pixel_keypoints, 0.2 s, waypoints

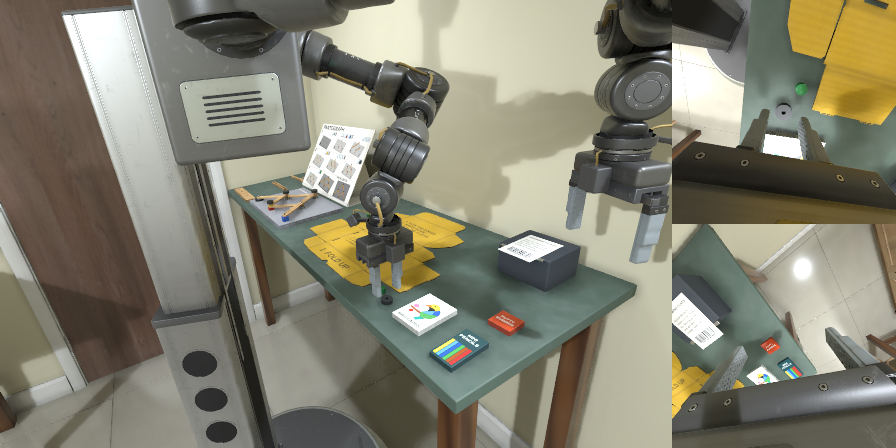R 404 18 535, 10 92 38, 13 37 -92, 110. L 107 132 751, 9 92 38, 87 -26 42, 40. Base. Camera 1261, -10 -92 -38

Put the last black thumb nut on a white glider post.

R781399500 L547529512561597510538611511 B500500500
